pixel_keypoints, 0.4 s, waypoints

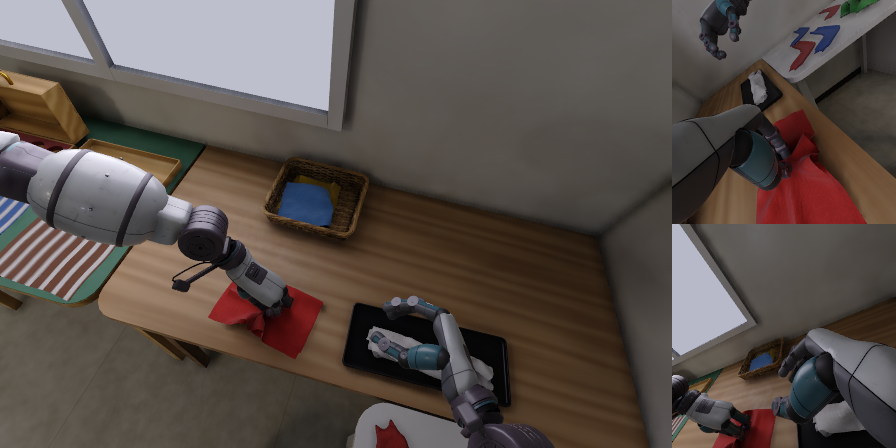R 93 180 589, -78 -7 62, 49 -70 53, 37, tips 21 29 153, 30 86 155, 6 87 154. L -164 196 778, -7 57 82, -94 -31 13, 1, tips 22 -49 151, 30 -69 153, 6 -71 153. Base. Camera 777, 7 -58 -81

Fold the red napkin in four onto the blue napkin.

R617676502545665504555629499t500500500i500500500m500500500 L424589495427619495432622496t501492498i500508497m500504499 B500500500
